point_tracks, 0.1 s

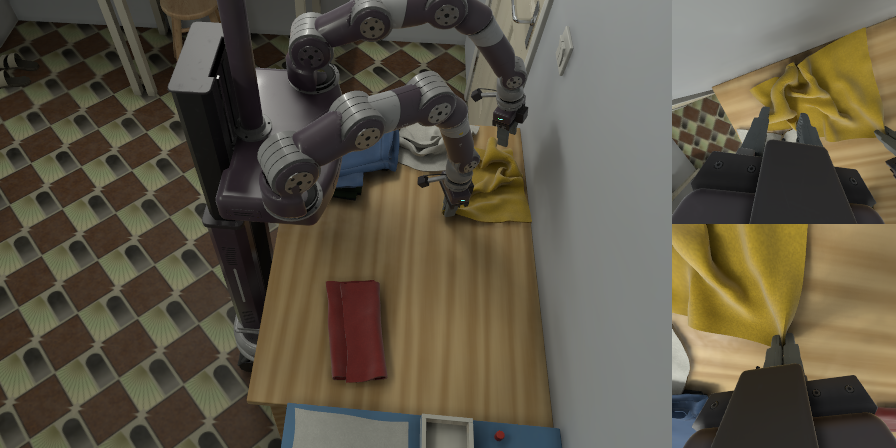R 311 -38 1601, 0 56 83, 22 81 -55, 6. L 474 -245 1612, 18 57 80, -57 72 -39, 41. Base. Camera 2140, -1 -57 -83
0: (455.3, 182.1, 1.502)
1: (446.5, 205.4, 1.608)
2: (449.6, 213.0, 1.594)
10: (508.7, 102.8, 1.516)
11: (501.0, 142.0, 1.600)
12: (511.0, 127.4, 1.624)
base: (0.000, 0.000, 0.000)

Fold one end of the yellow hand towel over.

0: (447.5, 185.3, 1.495)
1: (438.9, 208.7, 1.601)
2: (442.4, 216.6, 1.586)
10: (508.5, 102.7, 1.516)
11: (500.9, 142.0, 1.600)
12: (510.9, 127.4, 1.624)
